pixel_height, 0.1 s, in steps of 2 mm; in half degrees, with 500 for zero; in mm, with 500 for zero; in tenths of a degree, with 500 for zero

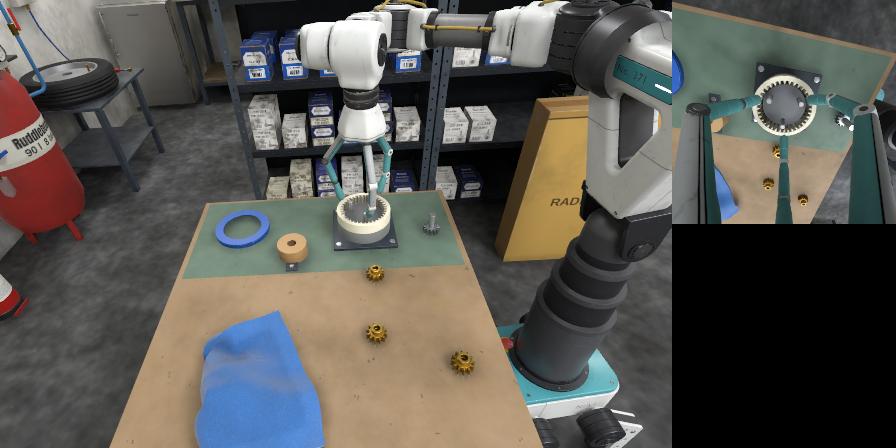R 28 471 632, 0 100 0, 95 0 -32, 80, tips 0 -46 199, 40 23 199, -40 23 199. Base. Camera 1374, -4 65 76, 100 6 0

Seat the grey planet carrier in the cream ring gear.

R362198451500511501501t500499500i500500500m500500500 B500500500
